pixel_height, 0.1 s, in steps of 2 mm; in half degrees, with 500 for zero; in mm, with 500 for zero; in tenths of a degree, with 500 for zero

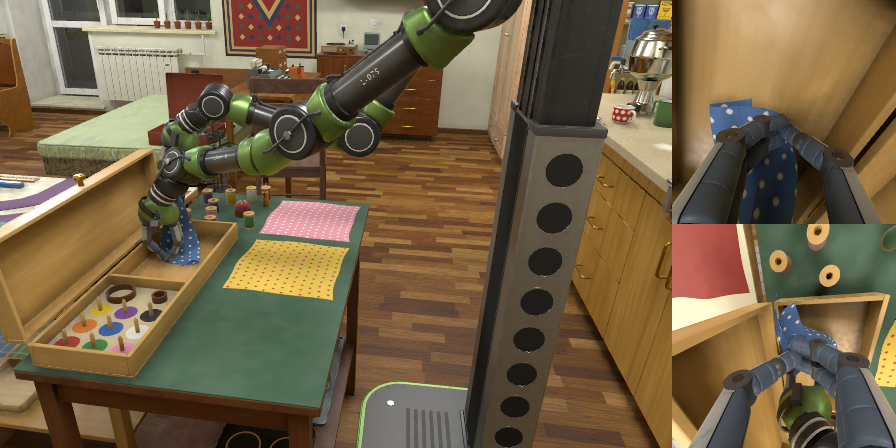R -402 438 1203, -25 97 -3, 96 24 -15, 0, tips 0 9 139, 12 15 144, -12 17 145. L -405 584 1083, 0 100 3, -99 1 -11, 0, tips 0 5 145, 12 -5 146, -12 -5 146. Base. Camera 1371, 1 42 91, 100 -1 0

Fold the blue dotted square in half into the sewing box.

R173179466t500516488i500483492m500480492 L165254392500500500500t500469478i500525486m500524486 B500500500
